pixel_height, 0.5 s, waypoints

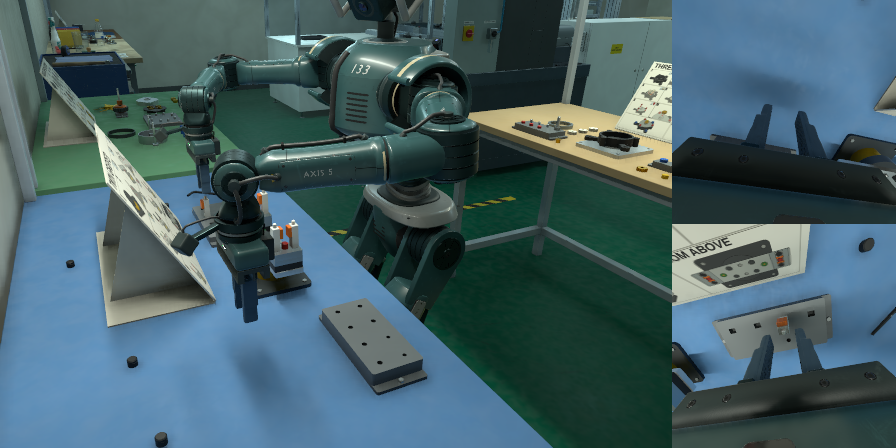R -319 456 1215, 0 100 0, -43 0 90, 30. L -134 448 675, 0 100 0, -44 1 90, 32. Base. Camera 556, 0 42 91, 100 -1 0

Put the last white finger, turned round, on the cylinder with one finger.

R204199063500501500500 L245306108 B500500500
